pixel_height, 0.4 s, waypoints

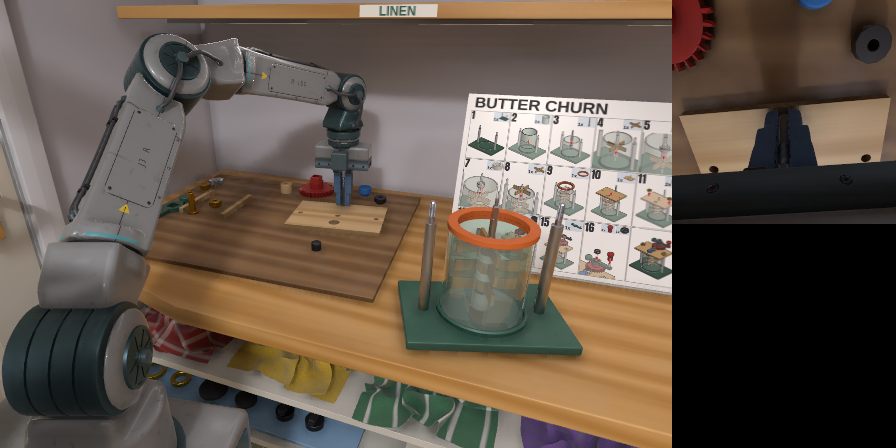R 16 355 904, 0 100 0, 97 0 -23, 8. Base. Camera 390, 0 42 91, 100 0 0

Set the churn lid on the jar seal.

R343186062500500499492 B500500500
